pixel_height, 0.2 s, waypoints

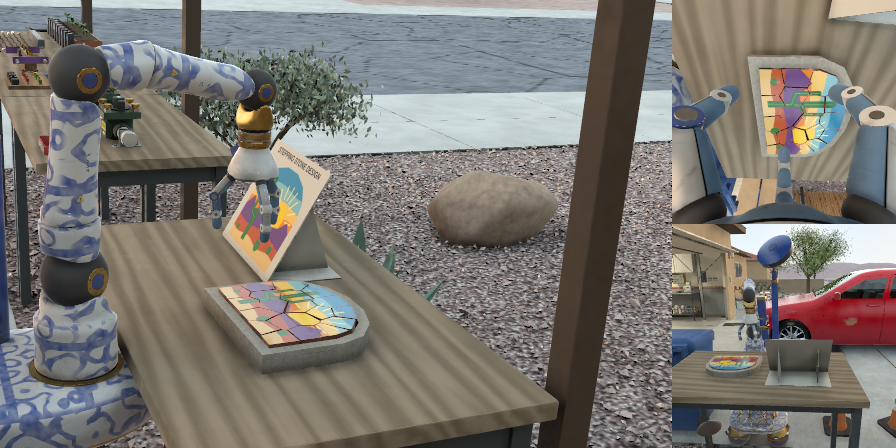R -126 535 1680, 0 100 -1, 100 0 -7, 109, tips 0 -63 147, 54 31 147, -54 31 147. Base. Camera 709, 2 30 95, 100 -6 0

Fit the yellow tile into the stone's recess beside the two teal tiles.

done
